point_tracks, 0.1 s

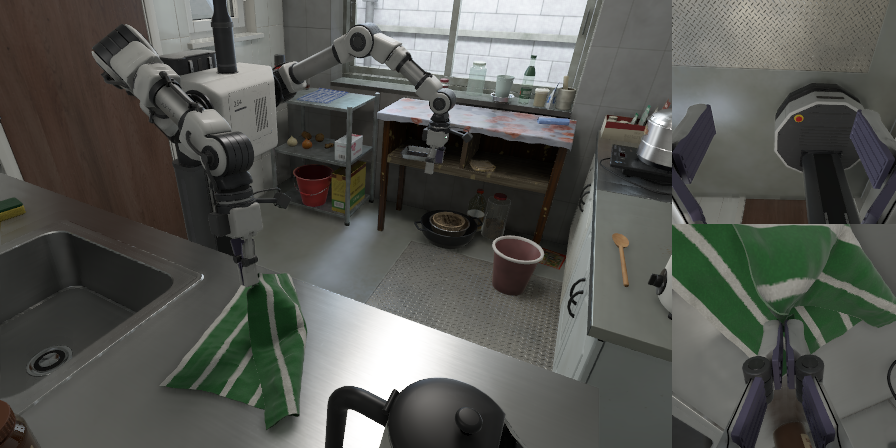R -156 94 751, 10 96 28, 69 13 -72, 1. L 325 -186 1396, -1 86 50, -48 44 -76, 96. Camera 582, 1 -87 -50
0: (236.2, 210.8, 0.718)
1: (244.3, 274.3, 0.758)
2: (250.7, 277.0, 0.743)
10: (437.5, 131.6, 1.336)
11: (427.3, 172.9, 1.352)
12: (438.1, 161.2, 1.440)

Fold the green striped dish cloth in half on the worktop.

0: (236.1, 211.5, 0.716)
1: (244.3, 275.1, 0.757)
2: (250.4, 277.7, 0.743)
10: (437.7, 131.8, 1.336)
11: (427.5, 173.1, 1.352)
12: (438.2, 161.3, 1.440)
